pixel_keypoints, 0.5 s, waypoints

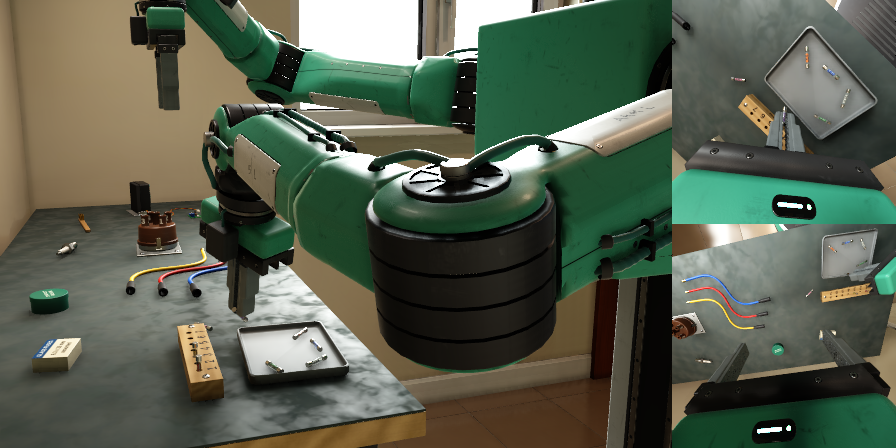R -237 -174 929, 1 98 20, 30 18 -93, 110. L -113 93 783, -12 88 46, 73 39 -56, 5. Camera 1117, -1 -98 -20

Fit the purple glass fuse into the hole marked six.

R328184500330315500336316500 L421478546388616511380602509
